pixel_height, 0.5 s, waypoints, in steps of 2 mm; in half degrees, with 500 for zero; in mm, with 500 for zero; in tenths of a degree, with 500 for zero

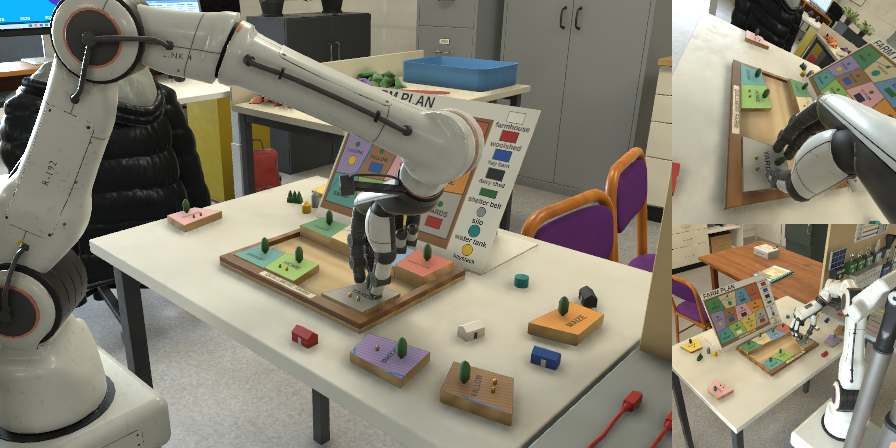R 51 437 913, -9 99 6, -25 -8 96, 25, tips 22 43 177, 33 89 178, 9 89 178, -14 58 91, -31 56 81. Base. Camera 1284, 0 35 93, 100 1 0

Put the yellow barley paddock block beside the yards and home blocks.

R369255440500502500499t500501500i500500500m500500500r500500502l501500503 B500500500
